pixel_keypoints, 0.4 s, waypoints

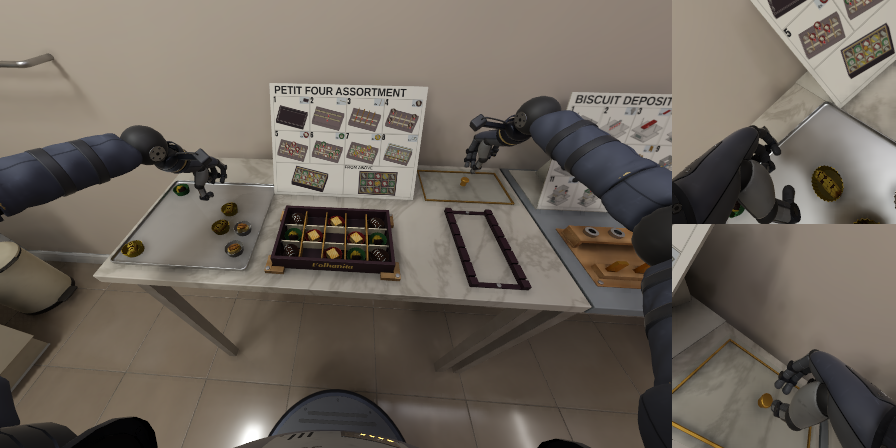R 404 -171 701, 0 67 75, 7 -74 66, 14, tips 15 32 124, 24 62 125, 7 61 125, -10 40 66, -21 39 59. L -334 -95 670, 1 67 74, -19 73 -66, 29, tips 16 -17 107, 16 -77 108, 6 -44 74, -10 -40 66, -21 -39 60. Base. Head 2 48. Camera 484, 0 -67 -74

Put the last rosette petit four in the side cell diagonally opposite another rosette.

R654354501636417505633410496t500500500i501500500m500500500r500500500l500500500 L322382562340443560348431549t500500500i500500500m500500500r500500499l500500500
